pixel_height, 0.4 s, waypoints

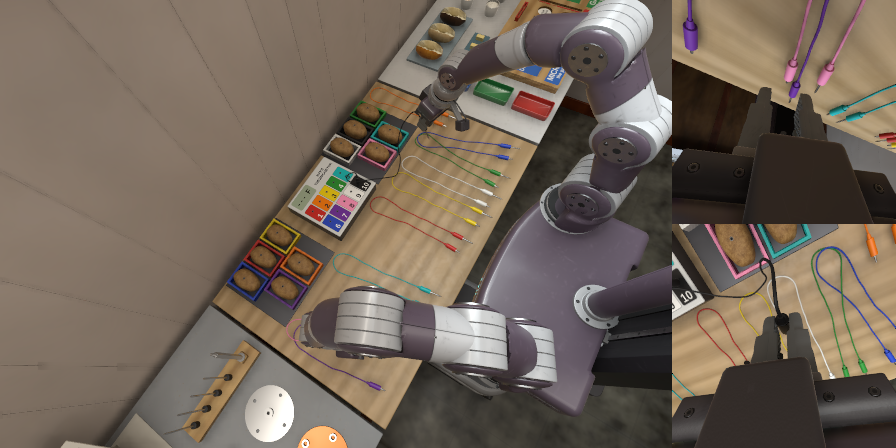R 149 806 622, -18 97 17, 76 2 65, 12. L -17 941 67, 52 86 -5, 8 0 100, 26. Base. Camera 1017, -11 92 38, 99 12 0

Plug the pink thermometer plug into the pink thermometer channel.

R377110176514487512488 L372340076500500500500 B500500500
